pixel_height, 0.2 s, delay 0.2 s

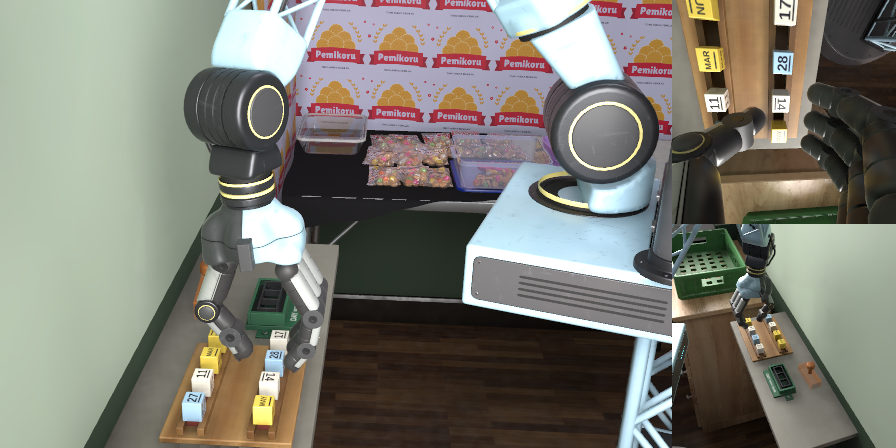R -71 507 871, 10 99 0, 99 -10 -5, 39, tips 0 -31 176, 30 31 178, 0 31 178, -30 31 178. Camera 599, 1 38 92, 100 -2 0

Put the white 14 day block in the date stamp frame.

R265365058499500500501t500500500i500500500m500500500r500500500
